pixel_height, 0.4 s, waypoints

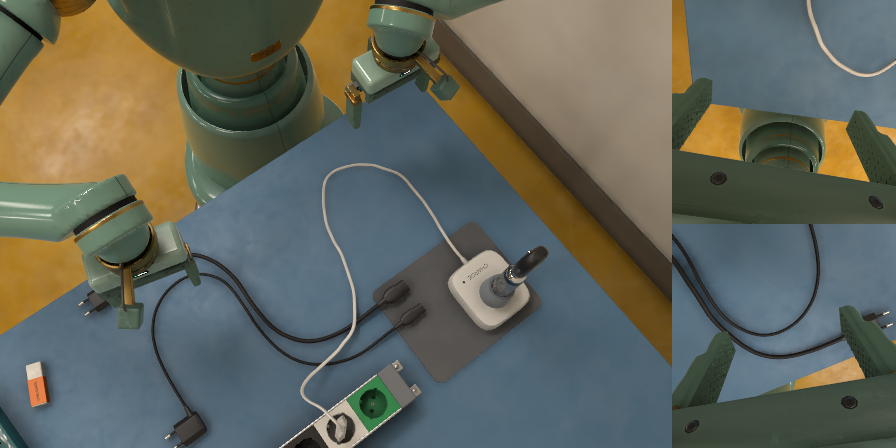R -231 792 185, 1 99 -14, -92 -5 -40, 86. L 84 793 474, 0 100 1, -85 1 -52, 110. Camera 918, 1 94 33, 100 -1 0

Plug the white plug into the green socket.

R227321113475521495480 L388100125500500500500
